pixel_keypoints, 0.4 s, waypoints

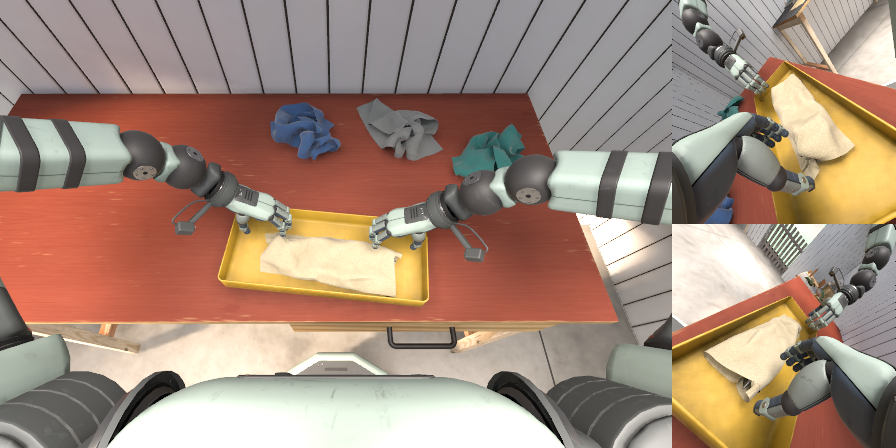R 117 41 643, -8 49 87, -100 -9 -5, 64, tips 12 1 104, 17 77 105, 3 78 105, -10 77 102. L -143 13 656, 3 52 85, -100 -1 5, 63, tips 13 -1 105, 18 -74 105, 3 -78 105, -11 -77 102. Base. Head 0 62. Camera 1515, 0 -47 -88

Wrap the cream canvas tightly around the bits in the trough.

R583515491571546507542541495t500517499i500489499m500491500r500489500 L414463511417506518447505517t500489500i500510500m500511500r500511500 B500500500 E501499
